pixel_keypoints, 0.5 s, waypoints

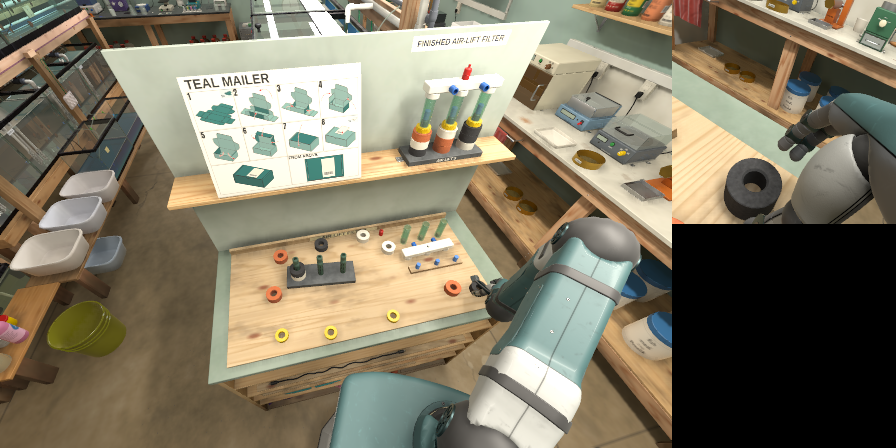R 526 228 938, -9 27 96, 92 -35 19, 68, tips 15 5 124, 21 88 125, 4 88 125. Base. Head 14 49. Camera 1808, 0 -65 -76

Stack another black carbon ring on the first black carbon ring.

R664590548630601541652584543t500500500i500500500m500500500 B500500500
